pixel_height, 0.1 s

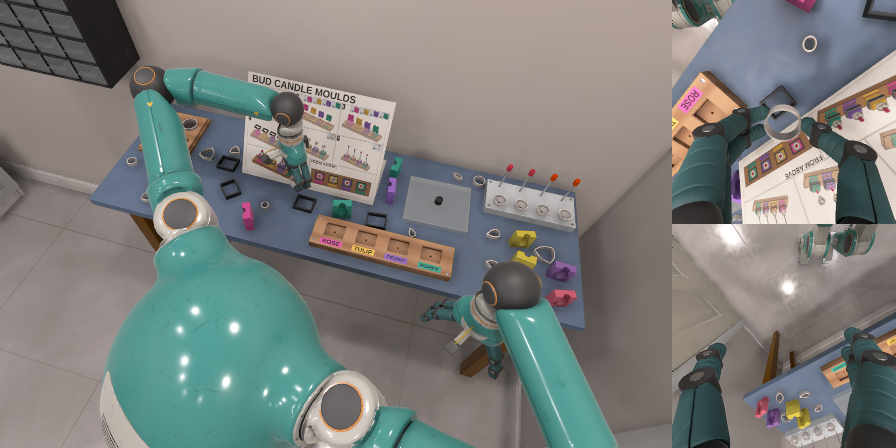R 249 718 225, 0 100 0, -68 0 74, 126, tips 0 -75 146, 12 74 147, -12 74 147. L -84 814 688, 2 100 1, -50 0 87, 35, tips 0 26 145, 12 -25 146, -12 -27 147. Base. Camera 929, 2 83 56, 100 -3 0

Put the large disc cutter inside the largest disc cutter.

R460340211500500500500 L271176108500500501485t500492498i500505499m500508497 B500500500
